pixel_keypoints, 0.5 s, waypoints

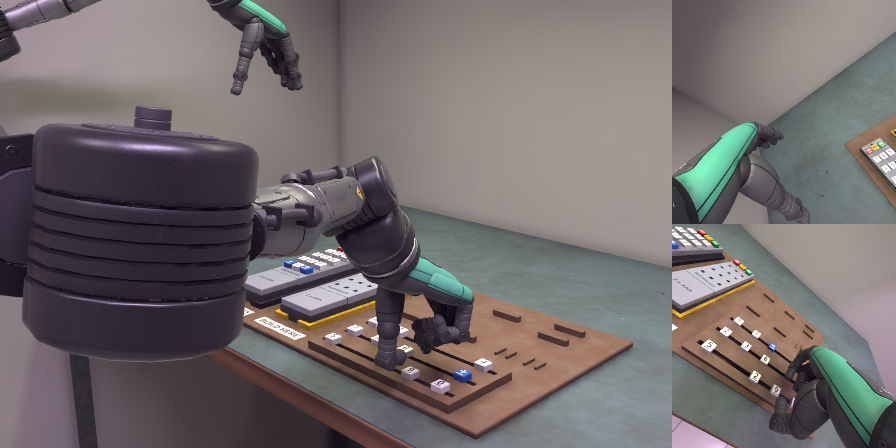R 80 142 776, 0 96 27, 73 -19 66, 15, tips 17 26 106, 17 69 108, 6 43 74, -10 40 66, -21 39 59. L -107 -217 1174, 1 97 26, -71 19 -67, 96, tips 15 12 123, 21 -106 124, 4 -106 125, -13 -107 122, -28 -104 102. Base. Camera 378, -1 -96 -26

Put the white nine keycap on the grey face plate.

R576560511564729513584716508t501504500i501494500m500500499r500500500l500500500 L428172500 B500500500
